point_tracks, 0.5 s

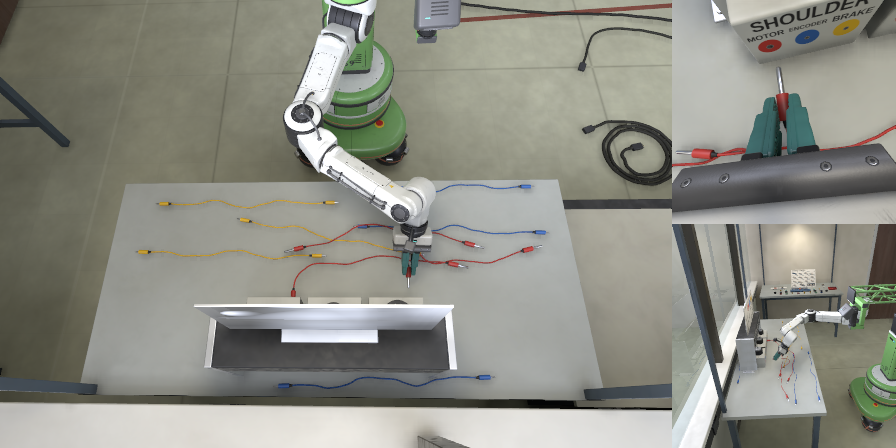R 196 120 1148, 0 85 53, -100 -3 6, 12. Base. Camera 1181, -4 -39 -92
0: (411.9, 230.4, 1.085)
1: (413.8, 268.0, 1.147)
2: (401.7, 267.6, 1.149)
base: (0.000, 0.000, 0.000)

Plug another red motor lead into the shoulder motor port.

0: (412.0, 239.6, 1.089)
1: (412.5, 276.4, 1.152)
2: (405.0, 276.3, 1.152)
